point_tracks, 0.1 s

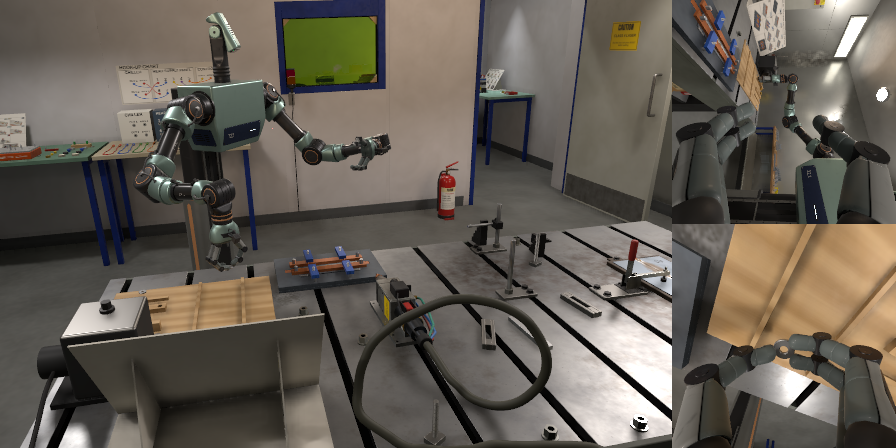R -319 130 1482, 4 93 37, -73 28 -62, 12, tips 0 -17 130, 12 13 131, -12 13 131. L 72 -263 1926, -52 35 -78, -12 -93 -34, 64, tips 0 41 146, 12 -40 147, -12 -40 147. Base. Camera 707, -4 -94 -34
0: (223.0, 229.5, 1.437)
1: (232.8, 264.8, 1.492)
2: (223.4, 268.5, 1.472)
3: (0.000, -0.017, 0.130)
4: (0.012, 0.013, 0.131)
5: (-0.012, 0.013, 0.131)
10: (368.1, 148.2, 2.019)
11: (352.5, 144.5, 1.911)
12: (354.8, 165.8, 1.940)
13: (0.000, 0.041, 0.146)
14: (0.012, -0.040, 0.147)
15: (-0.012, -0.040, 0.147)
base: (0.000, 0.000, 0.000)

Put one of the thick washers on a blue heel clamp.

0: (243.2, 224.9, 1.469)
1: (250.5, 260.1, 1.521)
2: (245.3, 262.5, 1.507)
3: (0.000, -0.014, 0.128)
4: (0.012, 0.011, 0.129)
5: (-0.012, 0.010, 0.129)
10: (368.2, 148.2, 2.019)
11: (352.6, 144.6, 1.912)
12: (354.9, 165.8, 1.940)
13: (0.000, 0.041, 0.145)
base: (0.000, 0.000, 0.001)
